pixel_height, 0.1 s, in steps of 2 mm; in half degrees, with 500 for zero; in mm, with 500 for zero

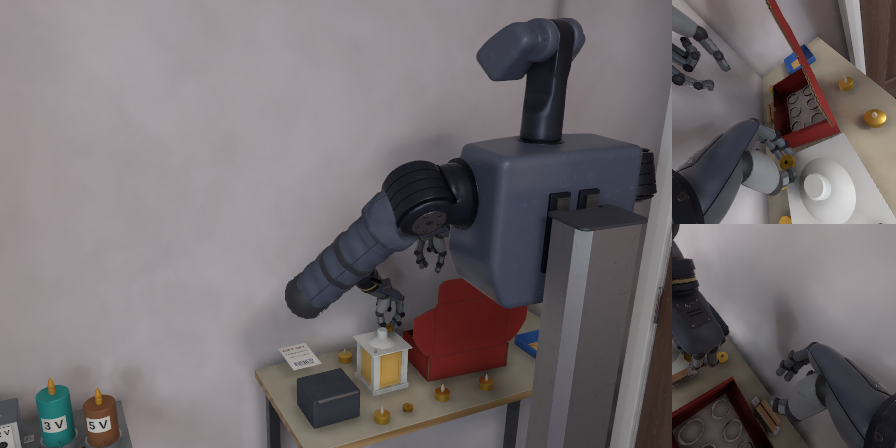R 259 681 1632, 0 100 0, -72 0 70, 29, tips 15 25 125, 24 69 126, 6 69 125, -10 40 66, -21 39 60. L 142 807 1524, -1 100 0, -82 -1 -58, 15, tips 16 -31 124, 24 -61 126, 5 -63 125, -10 -40 59, -21 -41 54. Camera 1721, 0 33 95, 100 0 0

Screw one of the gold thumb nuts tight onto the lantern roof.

R429265520500500500499t500500500i500500500m500500500r500500500l500500500 L388325457499552499485t501481494i498511497m500509496r500499498l500500498
